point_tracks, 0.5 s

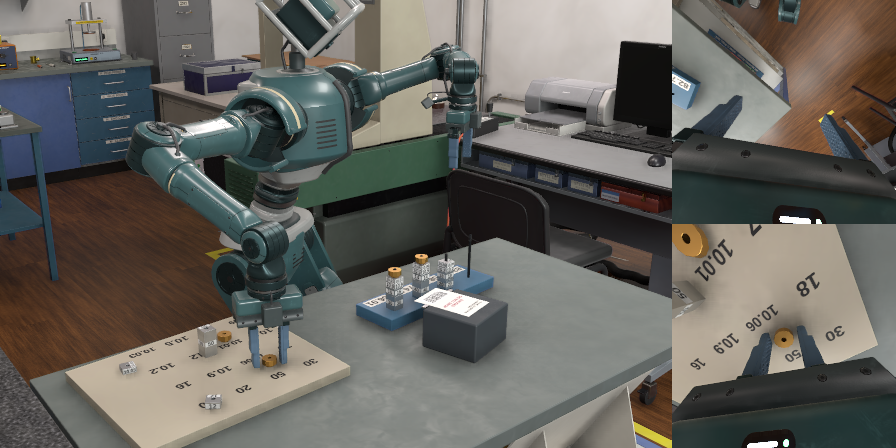R -113 227 1348, 1 95 32, 95 -10 28, 36. L 303 -162 1927, 1 95 32, 41 -30 86, 110. Base. Camera 678, -1 -95 -32
0: (265.9, 291.7, 1.309)
1: (252.2, 358.9, 1.340)
2: (284.5, 354.0, 1.356)
10: (461.1, 107.6, 1.889)
11: (466.3, 150.7, 1.983)
12: (451.8, 162.8, 1.871)
base: (0.000, 0.000, 0.000)

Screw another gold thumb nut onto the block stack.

0: (266.2, 292.3, 1.310)
1: (257.1, 358.8, 1.342)
2: (280.3, 355.2, 1.354)
